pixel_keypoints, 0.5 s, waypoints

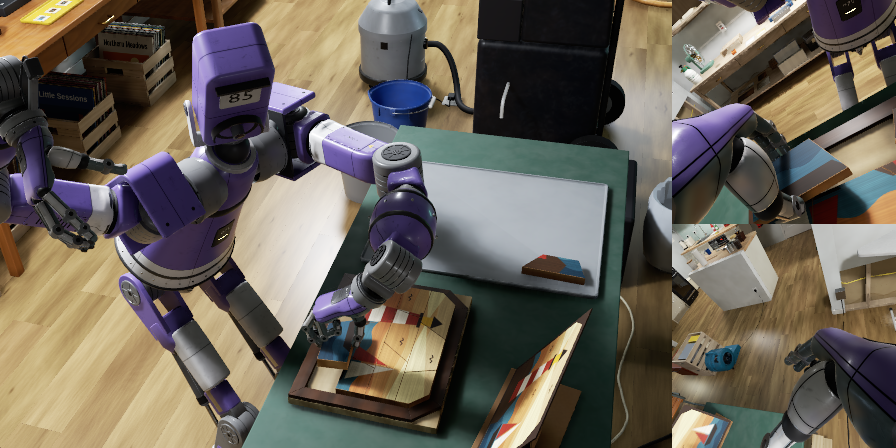R -321 -30 1159, 85 43 32, -23 83 -52, 96, tips 15 -12 123, 21 106 124, 4 106 125, -13 107 122. L 3 209 1523, 3 81 59, 98 9 -17, 49, tips 14 -14 124, 23 -78 125, 6 -78 125, -10 -43 56. Base. Camera 1151, -4 -80 -59

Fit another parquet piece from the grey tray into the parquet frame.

R185408500283418500253520500 L499595500515672501486668499t502478496i499511499m500512497r500500500 B508519442
